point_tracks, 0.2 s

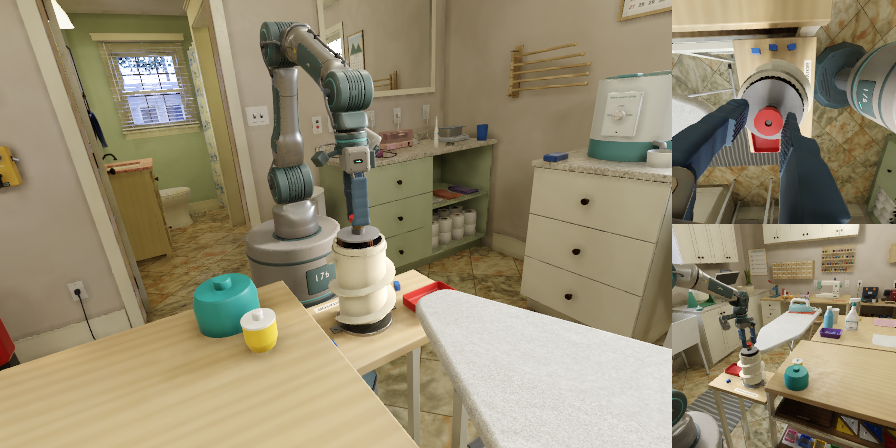R 42 -20 716, 8 94 34, -16 -33 93, 44. Camera 481, -9 -94 -34
0: (351.0, 158.0, 0.675)
1: (357.7, 218.5, 0.687)
2: (351.3, 209.5, 0.746)

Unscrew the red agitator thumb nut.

0: (355.3, 157.8, 0.674)
1: (354.4, 218.8, 0.687)
2: (362.9, 209.2, 0.743)
